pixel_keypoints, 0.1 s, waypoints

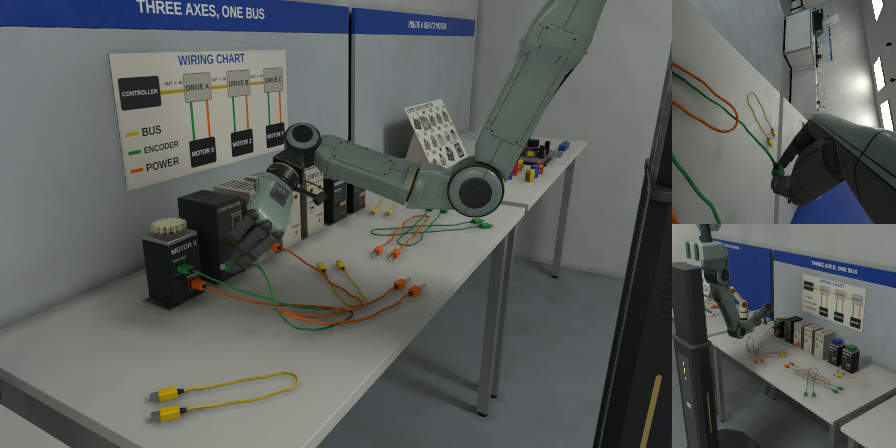R -180 66 965, -66 74 11, 20 31 -93, 5, tips 20 39 148, 21 73 150, 8 54 76, -14 52 67. Base. Camera 521, 0 -95 -32

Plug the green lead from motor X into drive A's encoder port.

R457448556418510569416515575t502518494i503482494m500499501r500500500 B500500499
